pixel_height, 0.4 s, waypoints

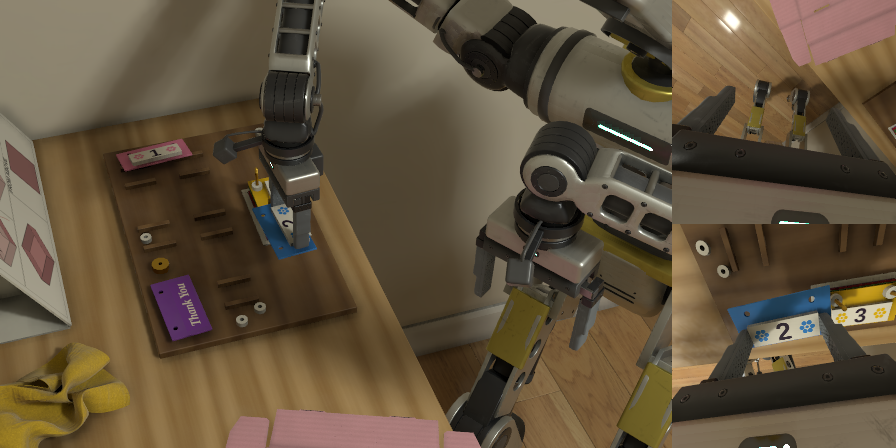R -51 1061 1146, 0 100 -1, -38 1 92, 79. L 221 891 822, 0 100 0, -77 0 63, 110. Base. Camera 1159, 1 68 73, 100 -1 0

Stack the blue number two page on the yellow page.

R290173111501507500496 L529309268 B500500500
